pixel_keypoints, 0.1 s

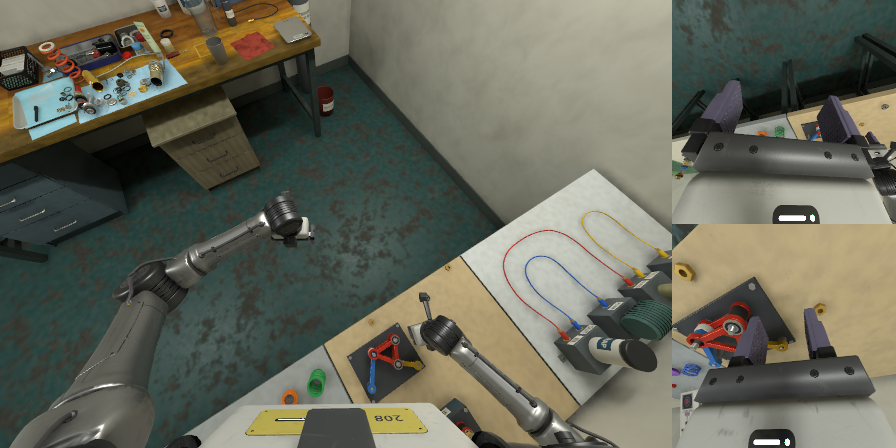R 280 356 751, 0 37 93, 97 -23 9, 47. L -124 42 693, 0 37 93, 100 -1 0, 94. Base. Camera 927, 0 -37 -93

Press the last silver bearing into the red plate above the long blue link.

R604631547579635540599626541 L452498500 B500500500
